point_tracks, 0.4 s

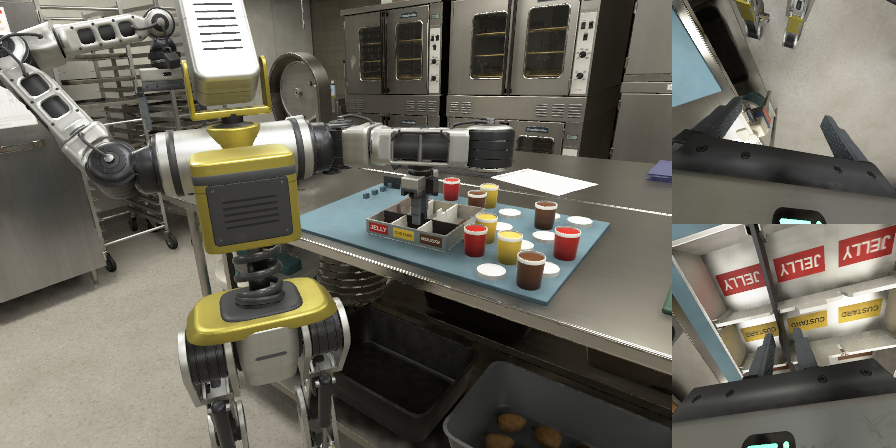R 221 -16 1143, 6 93 35, 63 -31 71, 26. L -370 -237 1007, 6 93 36, -95 16 -25, 110. Base. Camera 465, -6 -93 -36
0: (419.2, 172.5, 1.100)
1: (414.3, 219.6, 1.126)
2: (423.1, 214.3, 1.159)
10: (165.5, 66.4, 0.964)
11: (146.1, 124.0, 0.991)
12: (204.7, 118.5, 1.024)
base: (0.000, 0.000, 0.000)

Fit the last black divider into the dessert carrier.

0: (421.0, 148.2, 1.082)
1: (415.8, 196.6, 1.108)
2: (425.1, 191.9, 1.140)
